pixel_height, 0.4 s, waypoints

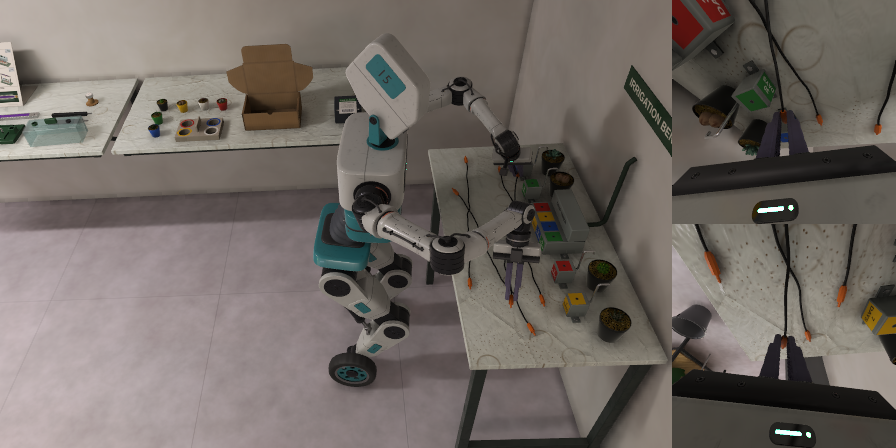R 447 1344 1015, -6 88 -47, 96 -7 -26, 12. L 600 1351 1586, 38 85 37, -90 25 35, 12. Base. Camera 1426, -4 71 71, 100 6 0

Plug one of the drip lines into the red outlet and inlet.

R518264144533521474489 L518170133457468488488 B500500500
